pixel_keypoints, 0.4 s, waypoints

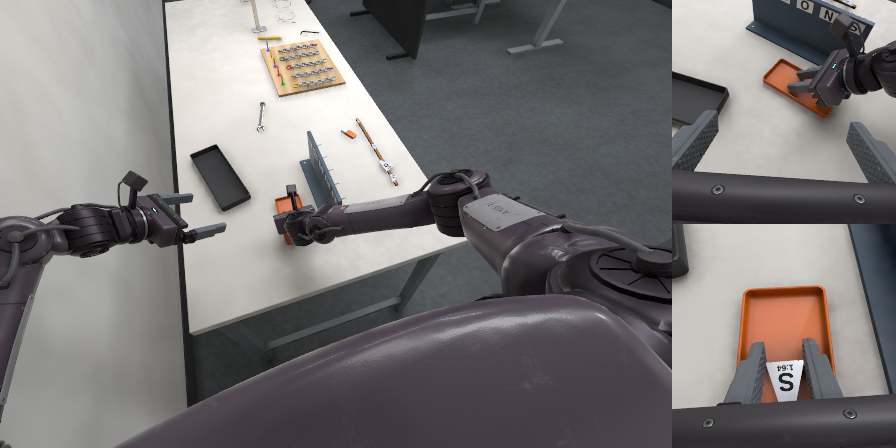R -136 -34 880, -26 -22 94, 94 -30 19, 31. L -294 -25 638, 51 -18 84, 76 56 -33, 110. Camera 743, 0 -54 -84

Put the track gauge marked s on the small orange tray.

R460494500445487499465478502 L310496500385506500350459500
